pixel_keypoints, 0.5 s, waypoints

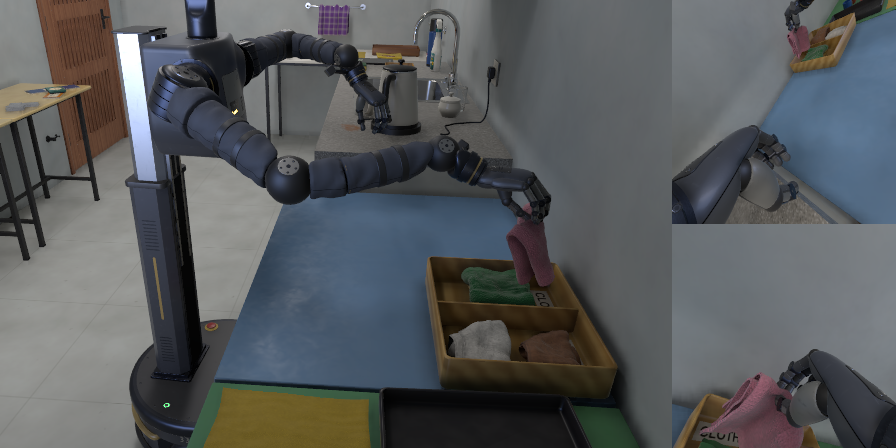R 396 -17 1101, 47 85 23, 82 -33 -46, 5, tips 14 40 122, 21 60 125, 4 61 125, -13 55 122, -27 57 109. L 101 -290 1640, -1 90 43, -78 -28 56, 30, tips 15 -24 124, 21 -69 125, 4 -70 125, -13 -70 121, -28 -71 110. Base. Camera 670, 2 -90 -43

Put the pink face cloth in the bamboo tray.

R624475524638550533647546539t503515494i499488497m500494498r500499500l500500500 L534296500526353498538358501t500500500i500500500m500500500r500500500l500500500 B500500500
